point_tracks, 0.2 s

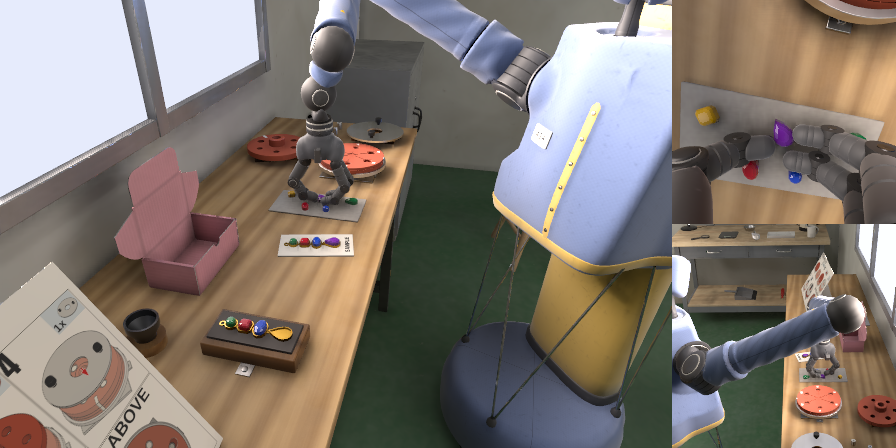R -35 -58 1112, 1 85 53, 99 5 -9, 12, tips 0 -20 159, 15 18 160, -15 10 160. Base. Camera 1361, 0 -85 -52
0: (319.5, 154.3, 1.049)
1: (314.3, 199.3, 1.114)
2: (327.1, 199.9, 1.111)
3: (0.000, -0.020, 0.159)
4: (0.015, 0.018, 0.160)
5: (-0.015, 0.010, 0.160)
base: (0.000, 0.000, 0.000)

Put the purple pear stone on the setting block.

0: (319.5, 154.2, 1.049)
1: (315.6, 199.3, 1.113)
2: (325.9, 199.8, 1.111)
3: (0.000, -0.017, 0.158)
4: (0.015, 0.017, 0.160)
5: (-0.015, 0.008, 0.160)
